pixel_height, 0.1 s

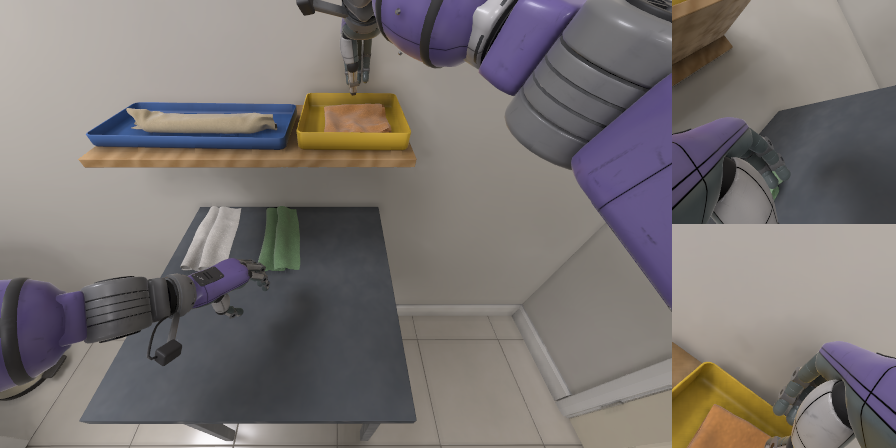R 34 166 575, 6 98 18, 0 -18 98, 21, tips 15 29 124, 21 65 125, 4 64 125, -12 65 122. L -172 473 266, 17 97 19, -62 26 -74, 51, tips 15 -14 124, 21 -79 125, 4 -79 125, -12 -80 122. Base. Head 0 45. Camera 561, 0 70 71, 100 0 0

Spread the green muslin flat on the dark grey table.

R353073414503497508500t500500500i500500500m500501500r499500500 L250297088500500500501t500500500i500500500m500500500r500500500 B500500500
